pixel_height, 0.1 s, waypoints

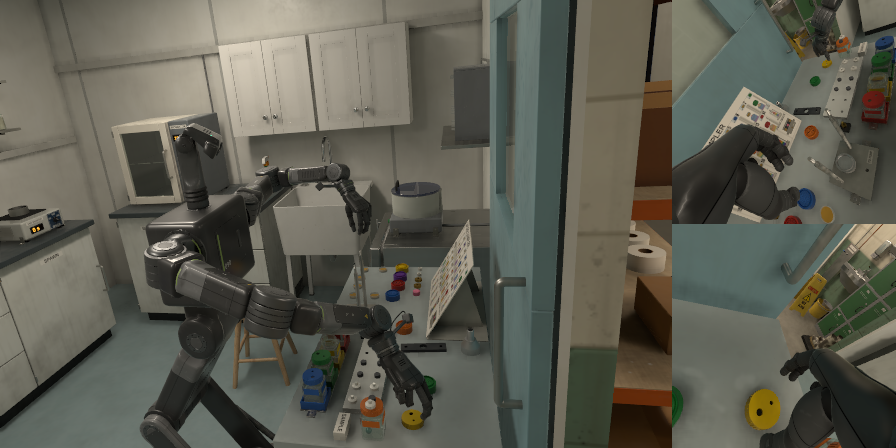R 104 808 959, 0 100 0, 60 0 -80, 76, tips 15 1 124, 24 92 125, 6 93 125, -10 40 66, -22 39 59. L 19 565 1594, 0 100 0, -60 0 80, 27, tips 15 -26 125, 24 -67 125, 6 -68 125, -10 -40 66, -21 -39 60. Base. Camera 867, -3 32 95, 99 10 0

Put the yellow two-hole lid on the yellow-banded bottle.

R411404055500500500498t500504500i500498500m500498500r500500499l500500500 L356229303500499500501t500500500m500500500r500500500l499500499 B500501500
